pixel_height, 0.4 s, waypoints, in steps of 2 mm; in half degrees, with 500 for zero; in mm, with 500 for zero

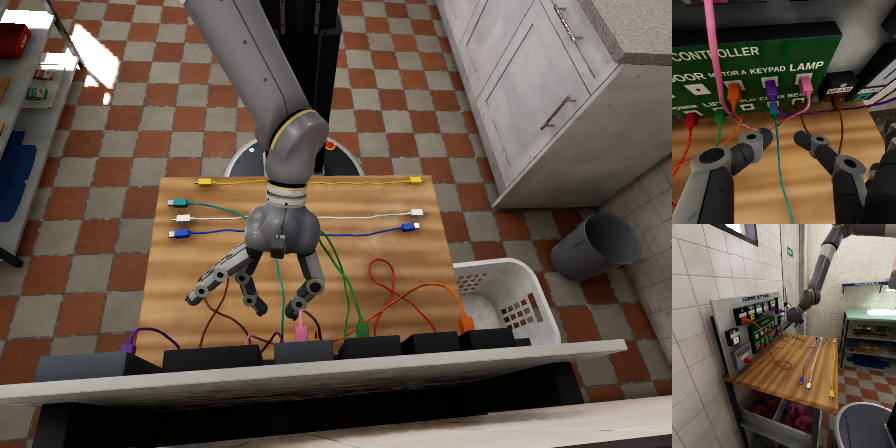R -29 625 180, -5 73 -68, -100 2 9, 28, tips 0 -27 176, 30 124 157, 0 24 178, -30 125 156. Camera 1565, 10 88 47, 99 -11 0

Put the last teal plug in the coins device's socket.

R248233484501553500496t500502500i500500500m500499500r500499500
